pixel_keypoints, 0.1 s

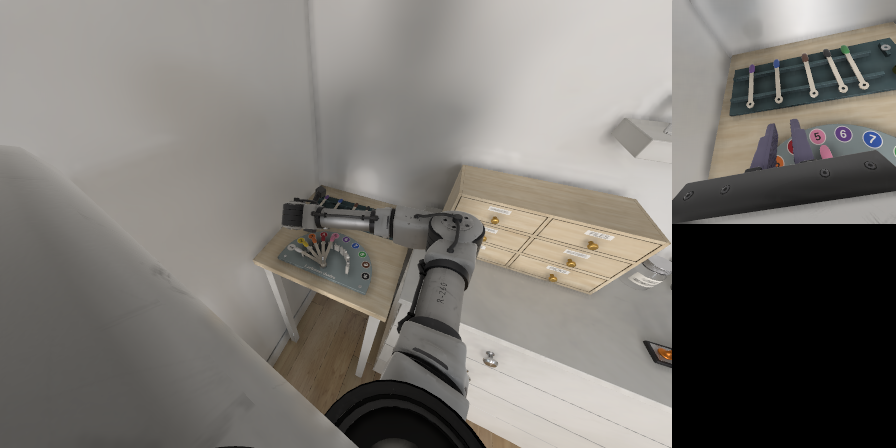R -48 -18 789, 25 2 97, 94 24 -25, 19. Camera 1417, 0 -72 -70

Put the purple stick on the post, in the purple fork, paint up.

R471472562479474552489478552
